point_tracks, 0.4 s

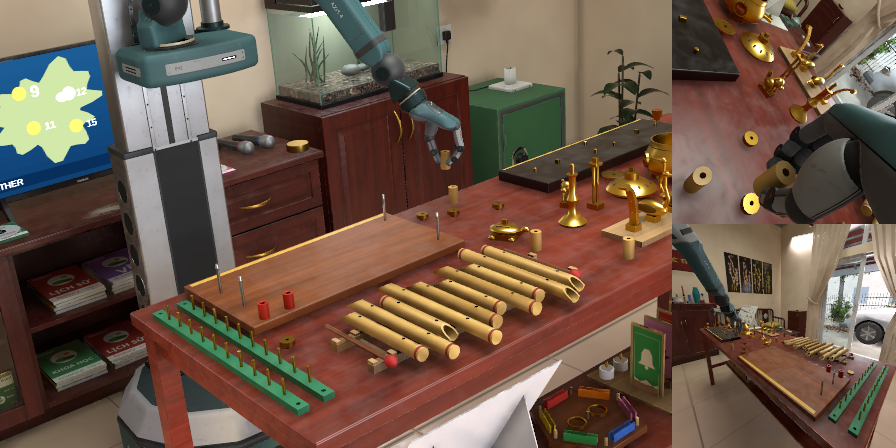R 246 -148 2124, 10 93 35, 92 5 -40, 13, tips 15 31 124, 24 61 126, 7 57 125. Base. Camera 1551, -10 -93 -36
0: (441.0, 105.7, 2.081)
1: (437.2, 157.3, 2.130)
2: (451.3, 157.7, 2.117)
3: (0.015, 0.031, 0.124)
4: (0.024, 0.061, 0.126)
5: (0.007, 0.057, 0.125)
base: (0.000, 0.000, 0.000)

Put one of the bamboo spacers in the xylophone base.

0: (403.3, 115.1, 2.031)
1: (403.1, 167.7, 2.079)
2: (411.2, 168.4, 2.069)
3: (0.016, 0.039, 0.122)
4: (0.023, 0.056, 0.124)
5: (0.006, 0.053, 0.123)
